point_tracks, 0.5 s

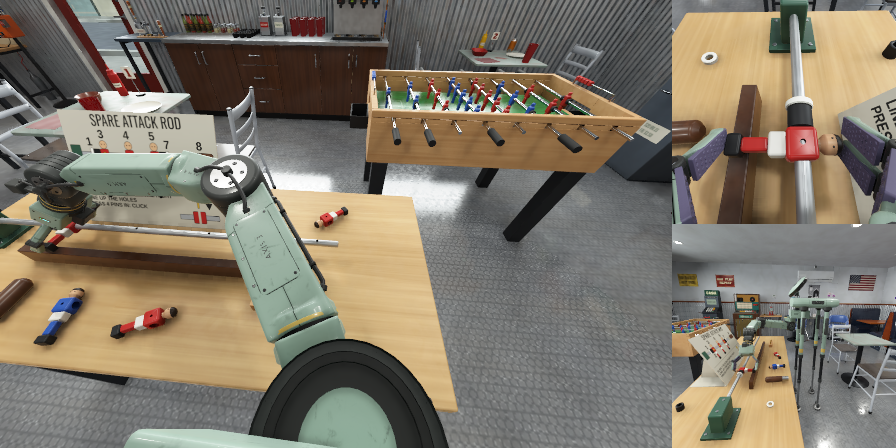R -692 14 568, -69 44 57, 9 -73 68, 114. Base. Camera 493, 0 -68 -74
0: (62.4, 205.4, 0.500)
1: (35.7, 249.9, 0.522)
2: (84.7, 210.4, 0.613)
base: (0.000, 0.000, 0.000)

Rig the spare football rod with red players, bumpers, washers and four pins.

0: (58.6, 205.3, 0.500)
1: (35.4, 247.2, 0.528)
2: (79.3, 211.8, 0.609)
